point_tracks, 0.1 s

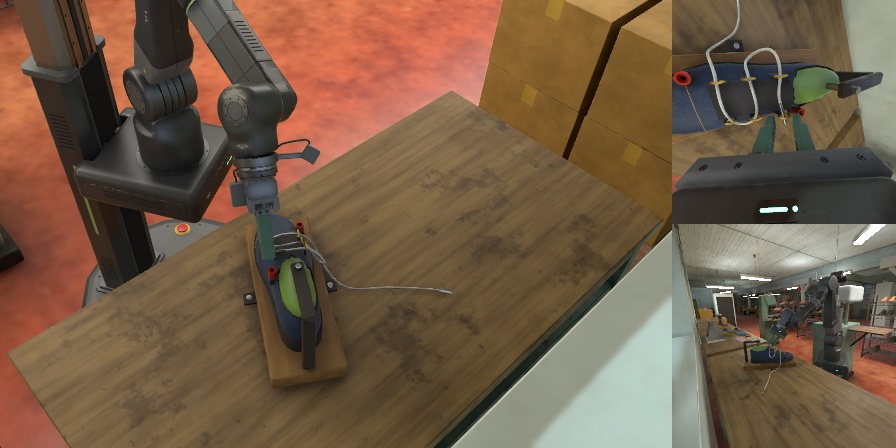R -110 40 1064, 10 96 25, 20 23 -95, 23. Camera 946, 3 -68 -74
0: (256.7, 174.1, 1.034)
1: (264.7, 244.4, 1.084)
2: (267.5, 251.5, 1.043)

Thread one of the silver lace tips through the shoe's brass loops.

0: (255.5, 174.3, 1.033)
1: (263.6, 244.6, 1.083)
2: (266.3, 251.7, 1.042)
